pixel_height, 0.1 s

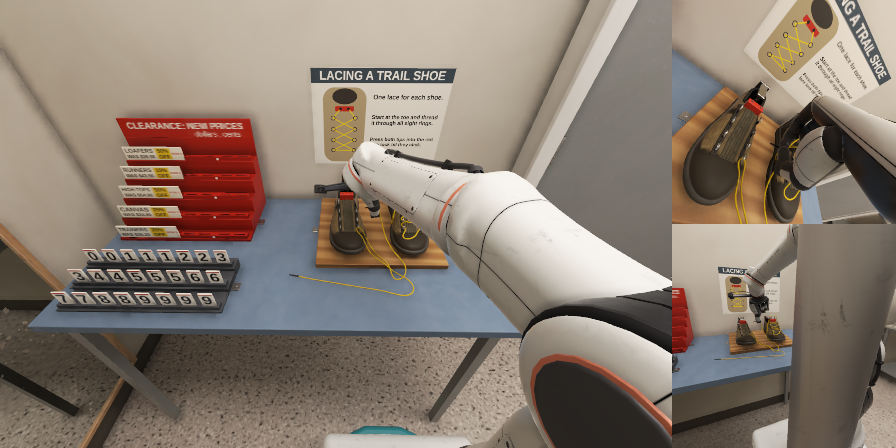R 113 443 621, 20 95 22, 14 -25 96, 0, tips 25 58 155, 27 74 157, 10 64 89, -15 61 79, -31 59 72. Base. Camera 587, 0 63 78, 100 0 0

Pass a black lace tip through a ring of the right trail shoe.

R362206150501498500500t503520488i504481488m500500500r500501500l501500500 B500500500
